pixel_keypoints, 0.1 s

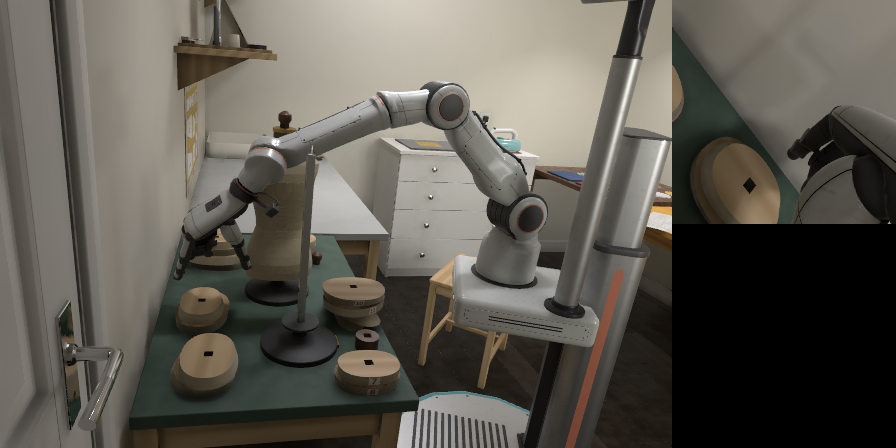R -288 103 1154, -8 82 56, -94 12 -32, 94, tips 21 -12 176, 22 145 178, 9 62 106, -14 57 94, -31 56 84. Base. Camera 608, 8 -94 -32

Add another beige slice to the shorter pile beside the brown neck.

R365519495392578492344581504t500500500i500500500m500500500r500500500l501500499 B500500500
